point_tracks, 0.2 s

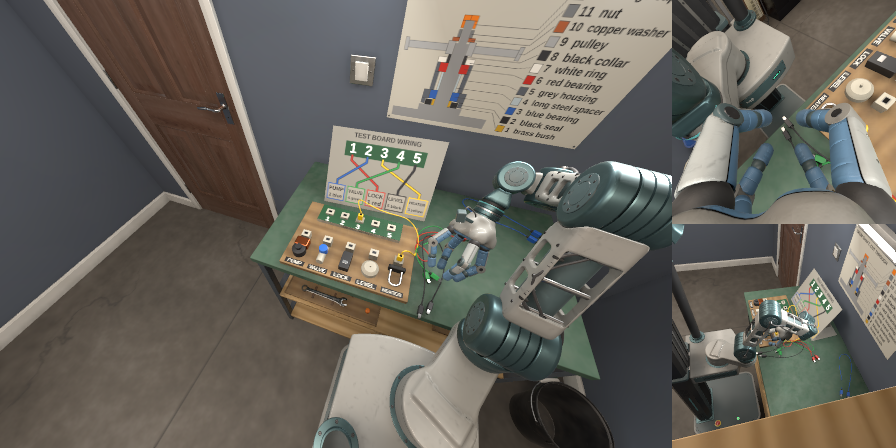R 287 117 587, -46 85 27, 23 -18 96, 50, tips 0 -34 157, 35 0 157, 0 35 158, -35 0 157. Base. Head 20 52. Camera 706, 0 -61 -79
0: (473.2, 229.2, 0.555)
1: (448.0, 272.9, 0.554)
2: (441.5, 262.9, 0.621)
3: (0.000, -0.034, 0.157)
4: (0.035, 0.000, 0.157)
5: (0.000, 0.035, 0.158)
6: (-0.035, 0.000, 0.157)
base: (0.000, 0.000, 0.000)
head: (0.341, 0.908)

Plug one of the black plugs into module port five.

0: (476.9, 233.4, 0.556)
1: (452.2, 276.9, 0.547)
2: (442.2, 266.3, 0.616)
4: (0.034, 0.000, 0.157)
6: (-0.034, 0.000, 0.157)
base: (0.000, 0.000, 0.001)
